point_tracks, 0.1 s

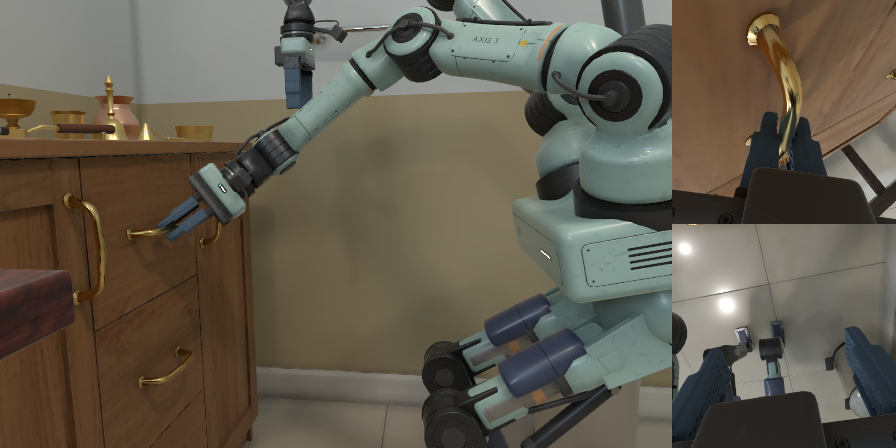R -73 -244 1068, 2 99 14, 16 -15 98, 94. L -275 10 867, -76 61 -25, 62 78 2, 12. Camera 457, -2 -99 -14
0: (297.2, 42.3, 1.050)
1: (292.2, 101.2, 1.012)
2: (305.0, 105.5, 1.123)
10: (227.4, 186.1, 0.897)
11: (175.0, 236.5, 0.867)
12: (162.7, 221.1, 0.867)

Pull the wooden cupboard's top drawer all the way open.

0: (297.1, 42.5, 1.051)
1: (292.1, 101.4, 1.012)
2: (305.0, 105.7, 1.123)
10: (228.0, 186.8, 0.896)
11: (173.1, 234.2, 0.866)
12: (165.6, 224.7, 0.866)
